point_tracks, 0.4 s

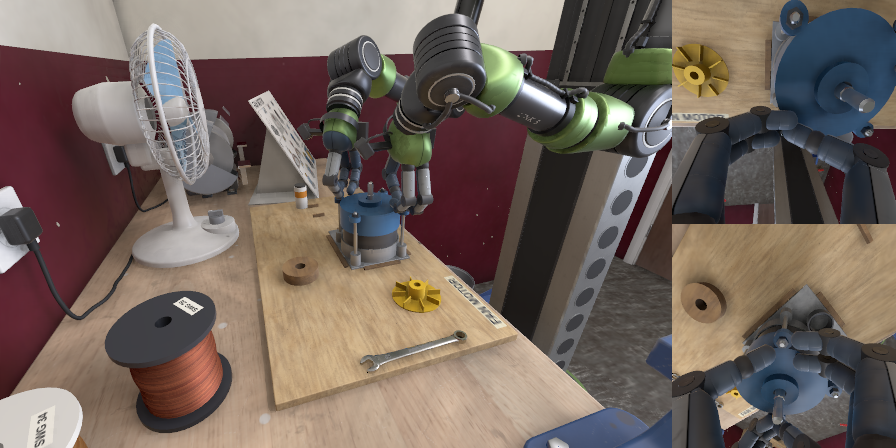R 11 -52 586, 1 92 39, 35 -37 86, 14, tips 0 -16 130, 12 15 131, -12 15 131. L 108 -26 532, 1 85 53, -28 -50 82, 0, tips 0 8 128, 12 2 127, -12 -11 131. Base. Camera 322, -3 -90 -44
0: (340.6, 128.3, 0.539)
1: (338.0, 197.9, 0.571)
2: (344.1, 192.6, 0.600)
3: (0.000, -0.016, 0.130)
4: (0.012, 0.015, 0.131)
5: (-0.012, 0.015, 0.131)
10: (407.1, 137.1, 0.469)
11: (396.5, 205.0, 0.540)
12: (401.8, 210.5, 0.523)
13: (0.000, 0.008, 0.128)
14: (0.012, 0.002, 0.127)
15: (-0.012, -0.011, 0.131)
base: (0.000, 0.000, 0.000)

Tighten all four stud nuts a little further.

0: (340.8, 128.3, 0.539)
1: (338.1, 198.0, 0.571)
2: (344.2, 192.6, 0.600)
3: (0.000, -0.017, 0.130)
10: (407.7, 137.7, 0.468)
11: (396.2, 204.8, 0.542)
12: (402.9, 211.9, 0.521)
13: (0.000, 0.012, 0.129)
14: (0.012, -0.009, 0.129)
15: (-0.012, -0.013, 0.131)
